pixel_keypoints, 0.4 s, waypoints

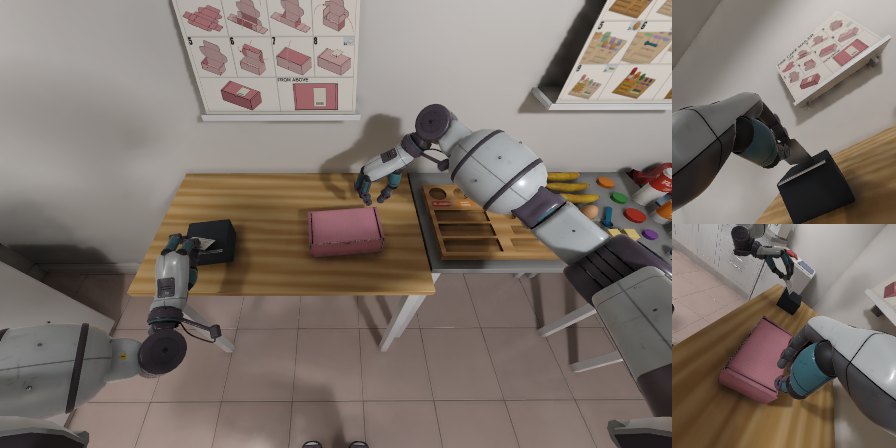R 113 -76 789, -6 61 79, -99 4 -10, 15, tips 22 41 153, 30 75 155, 6 76 154. L -367 65 698, -13 -39 91, 7 91 40, 0, tips 22 -55 151, 29 -70 154, 6 -71 153. Base. Head 0 52. Camera 718, 0 -62 -79

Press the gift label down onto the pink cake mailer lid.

R545412500i500500500m500499500 L358575436376538445374527444t500497499i500504499m500501500 B500500500 E499500
